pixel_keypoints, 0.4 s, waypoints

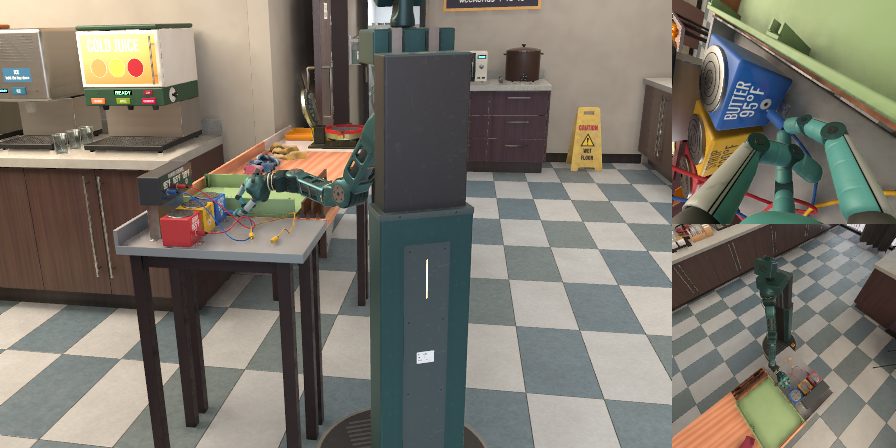R -338 -45 2166, -68 64 36, 70 71 7, 17, tips 0 29 104, 8 4 149, -10 6 151. Base. Camera 645, -2 -95 -30

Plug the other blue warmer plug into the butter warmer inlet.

R422443500397476501402482500t500500500i492496495m509494495 B500500500
